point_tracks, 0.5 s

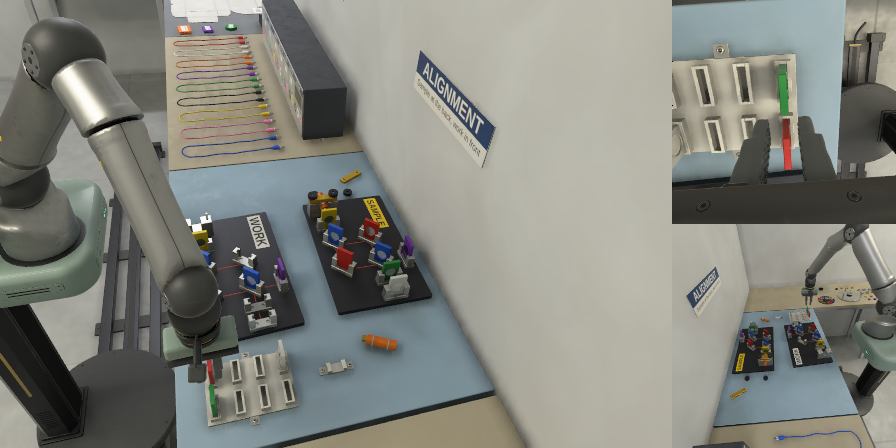R -222 259 827, -6 74 67, -95 15 -26, 22. Base. Camera 869, 7 -74 -67
0: (198.7, 331.4, 0.746)
1: (219.7, 368.8, 0.832)
2: (195.2, 374.3, 0.821)
base: (0.000, 0.000, 0.000)

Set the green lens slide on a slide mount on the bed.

0: (199.8, 344.1, 0.742)
1: (220.6, 381.0, 0.827)
2: (195.9, 386.1, 0.817)
